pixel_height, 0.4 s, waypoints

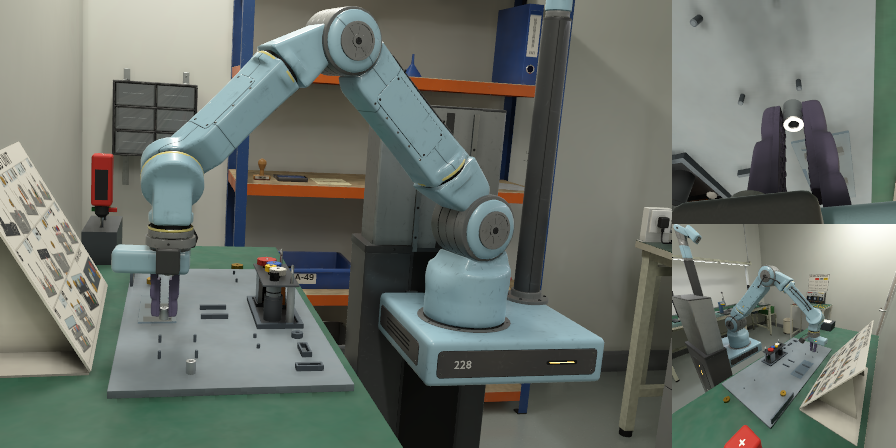R -221 318 1009, 0 100 0, -99 0 -15, 12. Base. Camera 383, 1 18 98, 100 -6 0

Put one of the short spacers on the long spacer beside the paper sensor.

R229257116500534499495 B500500500
